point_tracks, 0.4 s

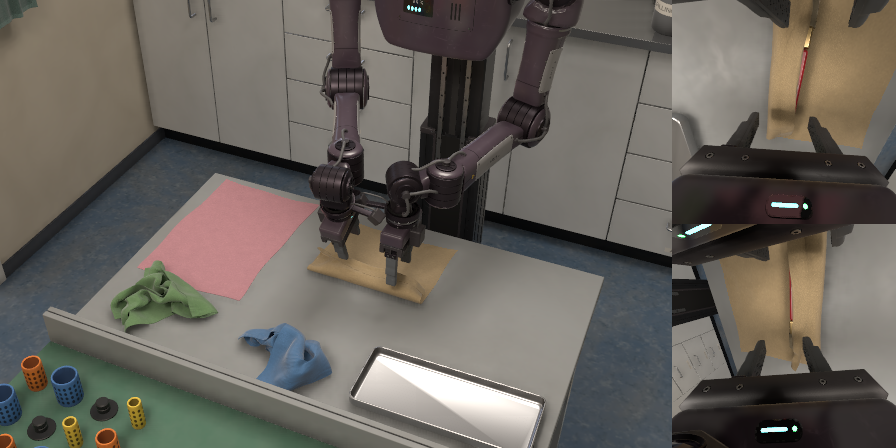R 27 37 1815, 16 54 82, -39 80 -45, 53. L 128 89 1773, -1 80 60, 42 -54 73, 70. Base. Camera 2069, -1 -78 -62
0: (338.8, 208.6, 1.716)
1: (354.5, 226.8, 1.831)
2: (341.0, 255.0, 1.798)
10: (400.8, 219.4, 1.702)
11: (405.9, 254.3, 1.806)
12: (389.4, 280.0, 1.740)
base: (0.000, 0.000, 0.000)

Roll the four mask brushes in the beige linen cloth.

0: (337.5, 216.2, 1.710)
1: (354.6, 228.8, 1.827)
2: (342.5, 257.6, 1.802)
10: (398.9, 224.4, 1.700)
11: (404.9, 257.3, 1.806)
12: (388.4, 284.3, 1.742)
